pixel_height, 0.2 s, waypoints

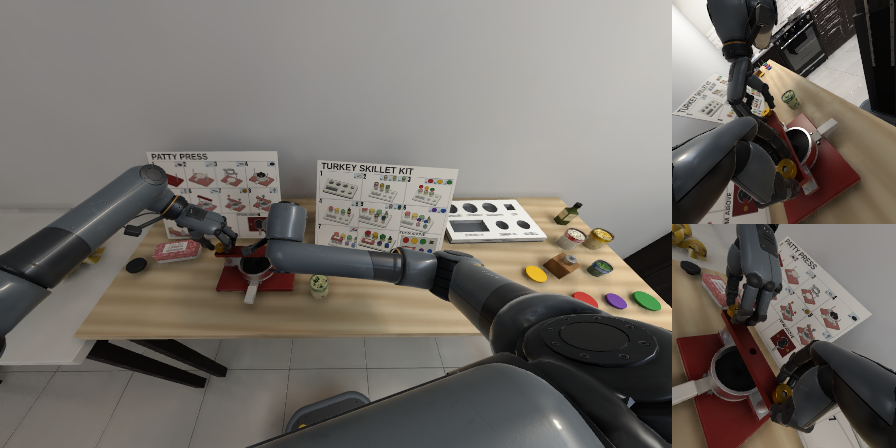R -163 516 380, 0 100 0, -49 -1 87, 29, tips 16 24 123, 26 69 124, 6 70 124, -14 43 56. L -331 515 379, 1 100 0, -100 1 0, 30, tips 17 -24 124, 26 -69 124, 6 -70 124, -14 -43 56. Base. Camera 645, 0 74 67, 100 0 0

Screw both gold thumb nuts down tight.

R278245129500458500501t500500500i500501500m500500500r500499503 L218245131500458499502t500501500i500499500m500499500r500501505 B500500500
